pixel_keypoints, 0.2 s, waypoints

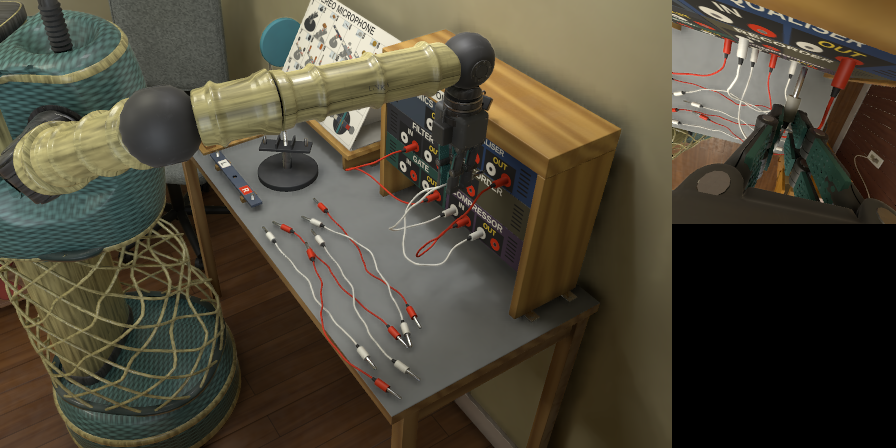R 214 -83 1203, 3 76 65, 51 55 -66, 13. Camera 1827, -3 -76 -65

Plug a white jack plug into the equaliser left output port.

R626342503617423499624432506
